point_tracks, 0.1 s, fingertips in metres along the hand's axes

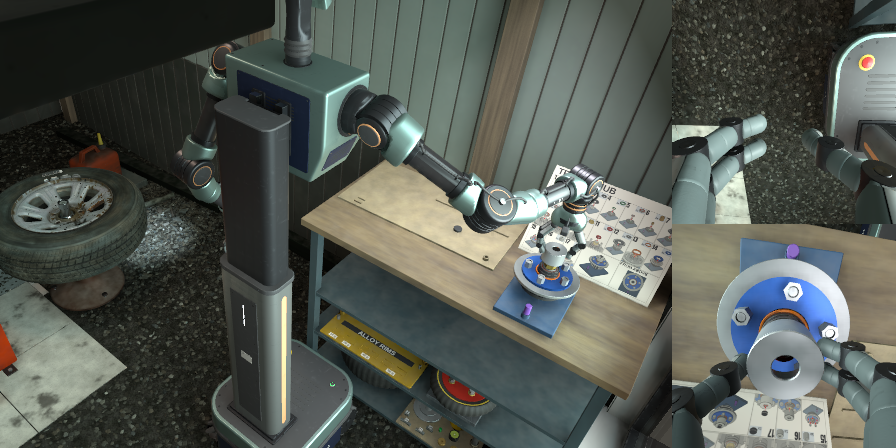R 622 73 1559, -6 78 62, -90 -31 31, 53, tips 0 -35 145, 12 35 147, -12 35 147. L -369 124 2024, -16 74 66, 72 54 -43, 30, tips 0 24 145, 12 -23 147, -12 -23 147. Base. Camera 2028, 6 -78 -62
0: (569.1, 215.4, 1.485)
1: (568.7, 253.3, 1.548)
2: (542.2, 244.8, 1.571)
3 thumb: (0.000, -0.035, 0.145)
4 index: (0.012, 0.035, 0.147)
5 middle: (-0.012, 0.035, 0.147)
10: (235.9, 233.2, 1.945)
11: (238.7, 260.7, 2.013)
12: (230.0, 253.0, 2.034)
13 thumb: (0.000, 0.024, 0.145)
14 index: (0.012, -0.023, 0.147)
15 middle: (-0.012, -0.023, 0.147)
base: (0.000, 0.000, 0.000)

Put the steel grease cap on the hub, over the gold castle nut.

0: (567.7, 221.0, 1.500)
1: (564.0, 257.8, 1.564)
2: (543.2, 250.8, 1.582)
3 thumb: (0.000, -0.018, 0.141)
4 index: (0.012, 0.021, 0.145)
5 middle: (-0.012, 0.021, 0.144)
10: (235.9, 233.2, 1.945)
11: (238.8, 260.7, 2.013)
12: (230.0, 253.0, 2.034)
13 thumb: (0.000, 0.024, 0.146)
